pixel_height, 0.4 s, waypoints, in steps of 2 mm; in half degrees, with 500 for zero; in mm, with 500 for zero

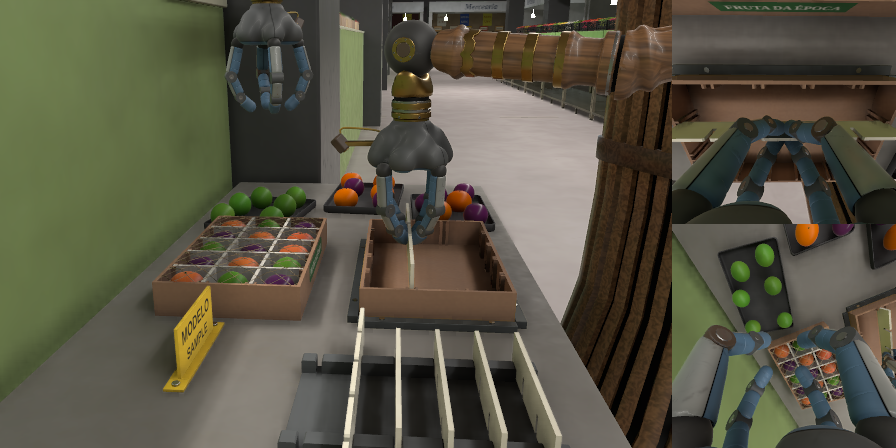R -128 116 1228, 0 100 0, 28 0 -96, 56, tips 0 -38 179, 38 0 179, 0 38 179, -38 0 179. L 116 296 956, 1 100 1, -64 0 77, 6, tips 0 13 178, 12 1 178, -1 -13 178, -13 0 179. Camera 1195, 0 28 96, 100 0 0

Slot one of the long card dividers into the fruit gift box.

R269101540500500500500t500500500i500500500m500500500r500500500 L408247436500500500494t498485491i481494488m507520487r522510486
